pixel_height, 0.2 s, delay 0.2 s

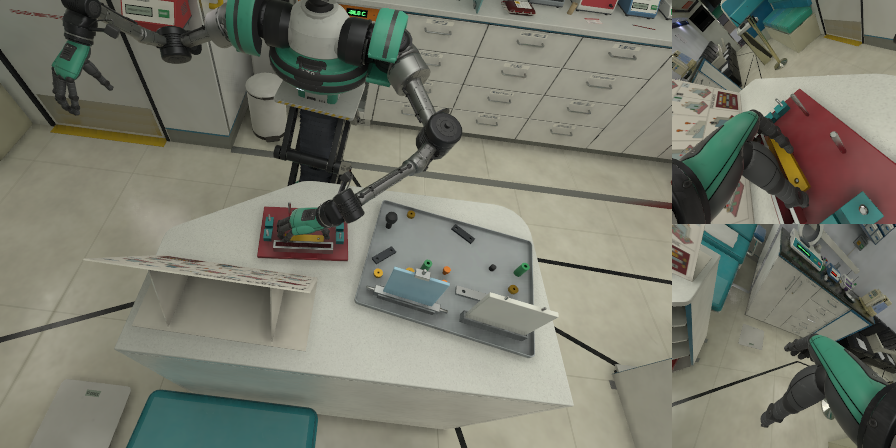R -608 647 803, 0 100 1, -45 1 -89, 96, tips 15 -12 123, 21 106 124, 4 106 125, -13 107 122, -28 104 102. L -23 829 519, -1 100 5, 98 2 -18, 80, tips 16 17 121, 21 -50 125, 3 -107 124, -13 -106 121, -27 -92 108. Base. Camera 868, 7 83 55, 100 -8 0

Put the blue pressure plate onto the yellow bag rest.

R091097222t500500500 L303228056500500500516t498518488i500464501m501484490r500485492l499481490 B500500500
